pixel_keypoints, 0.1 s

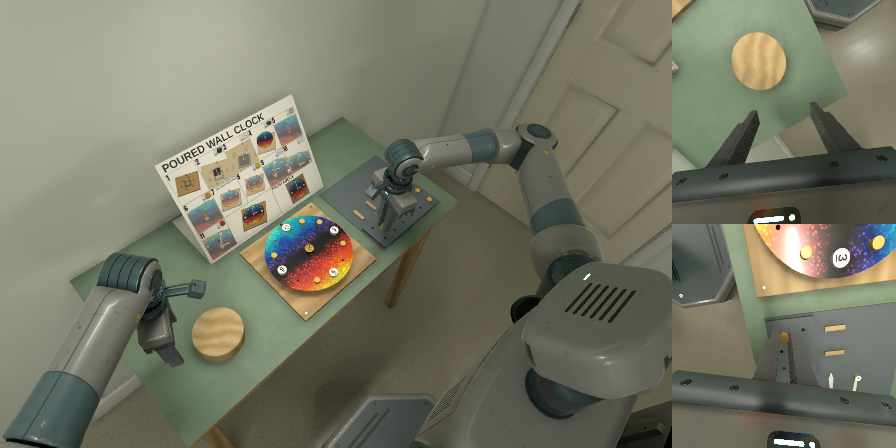R 133 2 1143, -8 58 81, -49 -73 48, 14. L -326 231 820, -8 58 81, 36 78 -52, 80. Base. Camera 980, 8 -58 -81

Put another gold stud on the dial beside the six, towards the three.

R538476471533521475528511472 L321635500341706501333637500 B500500500
